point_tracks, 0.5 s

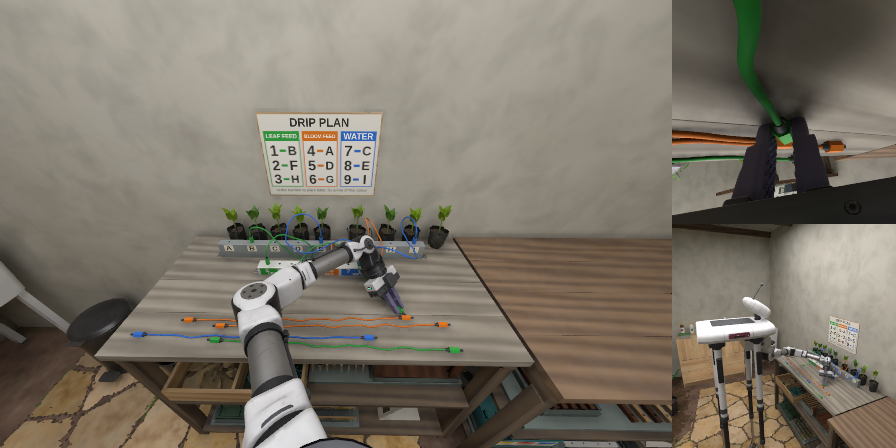R 195 264 712, 50 87 -1, 70 -40 59, 14. Base. Head 0 34. Camera 1436, 0 -83 -57
0: (377.4, 273.4, 0.713)
1: (393.5, 309.6, 0.702)
2: (399.3, 302.9, 0.722)
base: (0.000, 0.000, 0.000)
head: (0.001, 0.601)

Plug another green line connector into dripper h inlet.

0: (376.4, 266.0, 0.702)
1: (393.9, 301.3, 0.694)
2: (397.4, 297.5, 0.706)
head: (0.003, 0.602)
